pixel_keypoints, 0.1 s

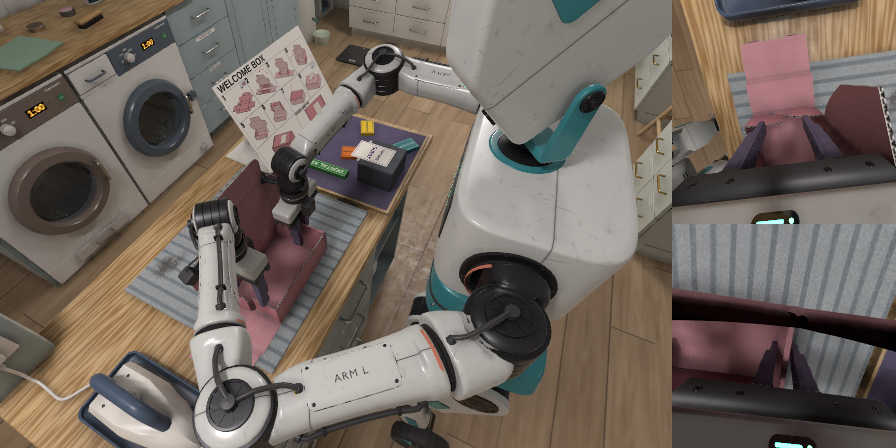R -92 33 954, 2 61 79, 44 -72 54, 23. L -191 151 786, 2 61 79, -89 -34 29, 68. Base. Camera 791, -2 -61 -79

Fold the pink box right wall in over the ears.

R459473496461523498468509494 L401562507399593505428615508 B500500500
